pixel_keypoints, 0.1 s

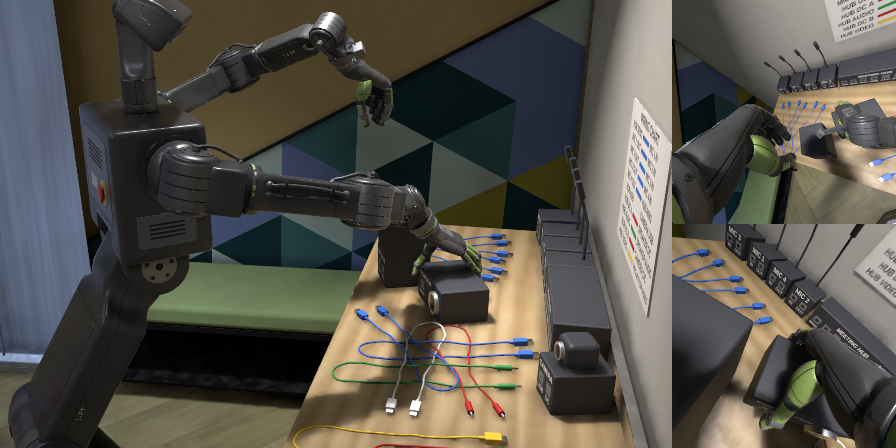R 252 110 1794, 0 87 50, 99 -7 13, 96, tips 15 -22 118, 20 110 120, 4 116 119, -12 116 116, -28 111 98. L 83 -230 1722, 0 94 35, -89 16 -43, 20, tips 15 -29 125, 21 -64 125, 4 -64 125, -12 -65 122, -28 -67 109. Base. Camera 794, 0 -94 -35

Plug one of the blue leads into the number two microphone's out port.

R611505500582574500630569500t500500500i498498501m501500500r500501500l499503498 L537263500527346499546343501t500500500i500500499m500500501r500500500l500500500 B500500500
